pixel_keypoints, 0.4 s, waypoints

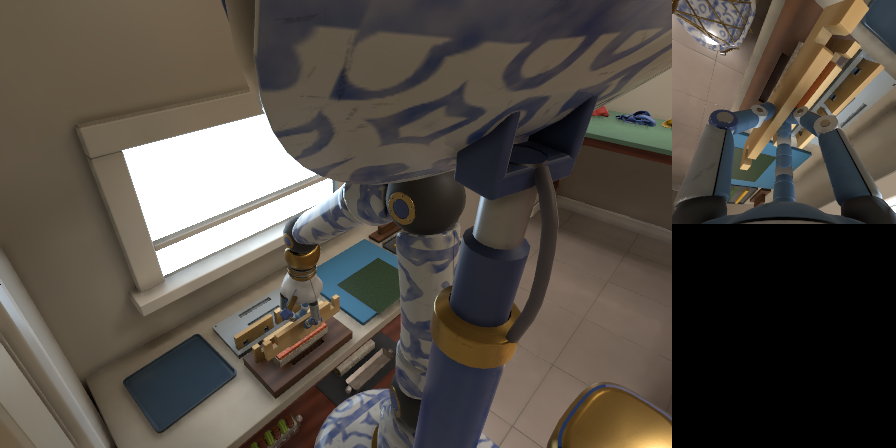R -81 220 900, -6 80 60, -69 -47 55, 6, tips 0 -20 146, 5 3 146, -6 3 146. Base. Camera 798, -1 -84 -54

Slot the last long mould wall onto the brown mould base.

R469606516471662516466655511t500514494i485491490m515491490 B500500500
